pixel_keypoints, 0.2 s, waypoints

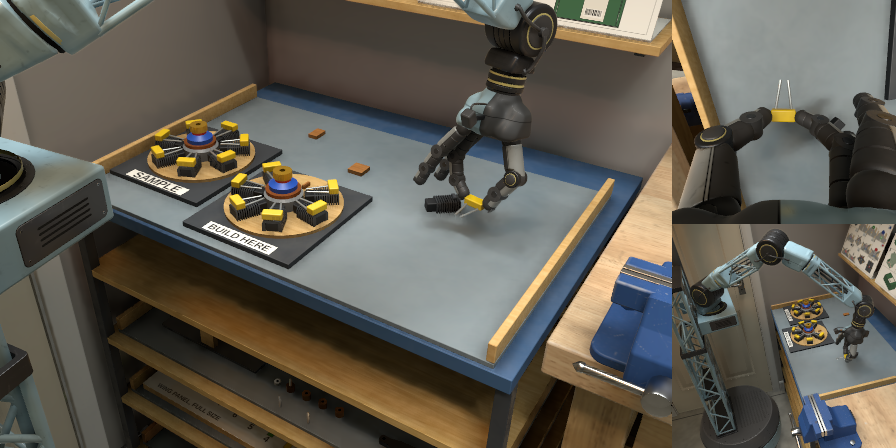R 239 -53 1212, -17 91 38, -70 -38 60, 30, tips 0 -29 176, 30 98 175, 0 25 178, -30 98 175. Camera 718, 0 -84 -54

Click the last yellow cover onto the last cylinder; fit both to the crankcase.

R650333533635435539623422536t500507498i500500500m500490497r500500500
